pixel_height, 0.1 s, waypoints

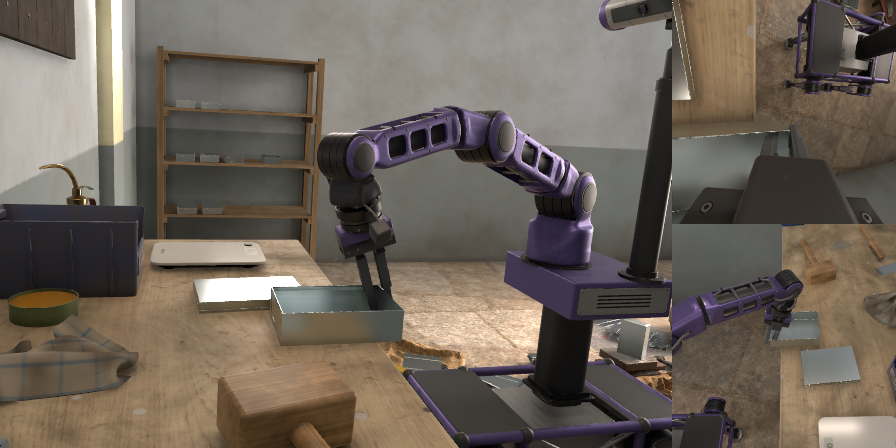R 87 295 894, 28 94 20, 93 -32 18, 14. Camera 317, 1 19 98, 100 -6 0

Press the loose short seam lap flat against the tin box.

R382304016489497518486
